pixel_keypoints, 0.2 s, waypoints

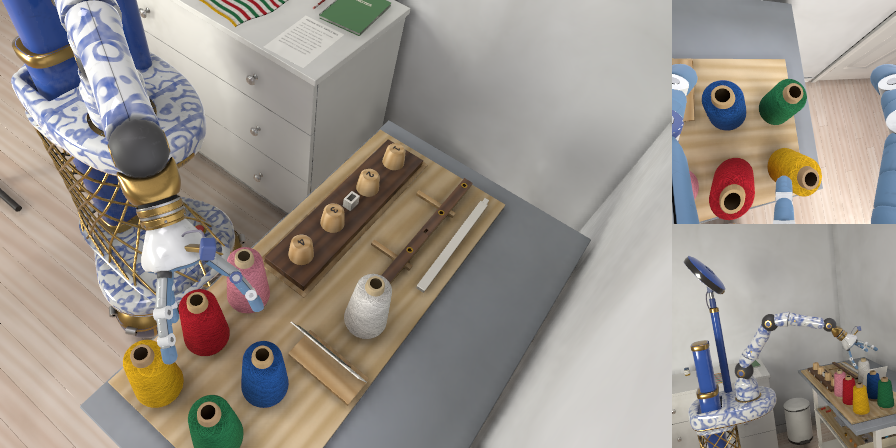R -192 138 730, 25 94 24, -93 30 -21, 142, tips 0 -82 147, 71 41 147, -71 41 147. Base. Camera 1794, 8 -57 -82

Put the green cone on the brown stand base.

R329544484412643452299687501t500500500i500500500m500500500 B500500500
